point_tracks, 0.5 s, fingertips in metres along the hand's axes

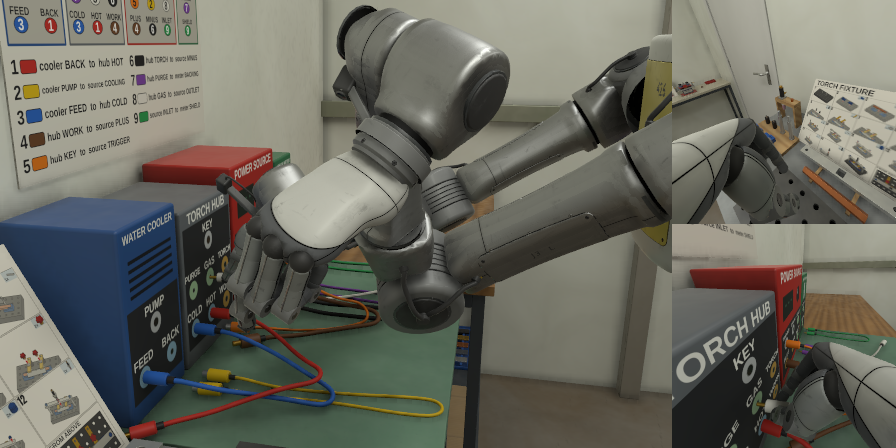R -175 82 1097, -56 76 32, 22 -23 95, 0, tips 17 39 134, 17 63 135, 7 48 67, -11 46 60. L -55 68 546, -32 80 52, 62 -23 74, 16, tips 15 -28 134, 16 -74 135, 7 -47 80, -11 -44 71. Base. Camera 507, 0 -96 -27
0: (268.3, 216.9, 1.059)
1: (228.0, 273.8, 1.088)
2: (232.5, 270.1, 1.107)
3 thumb: (0.017, 0.039, 0.134)
4 index: (0.017, 0.063, 0.135)
5 middle: (0.007, 0.048, 0.067)
6 ring: (-0.011, 0.046, 0.060)
10: (311.3, 185.5, 0.484)
11: (283.2, 297.8, 0.559)
12: (252.5, 312.1, 0.532)
13 thumb: (0.015, -0.028, 0.134)
14 index: (0.016, -0.074, 0.135)
15 middle: (0.007, -0.047, 0.080)
16 ring: (-0.011, -0.044, 0.071)
base: (0.000, 0.000, 0.000)

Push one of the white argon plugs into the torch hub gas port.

0: (271.8, 220.4, 1.051)
1: (230.9, 275.0, 1.087)
2: (236.6, 271.4, 1.106)
3 thumb: (0.022, 0.077, 0.114)
4 index: (0.025, 0.025, 0.112)
10: (309.7, 186.4, 0.484)
11: (281.9, 298.6, 0.559)
12: (251.1, 313.0, 0.532)
13 thumb: (0.015, -0.027, 0.134)
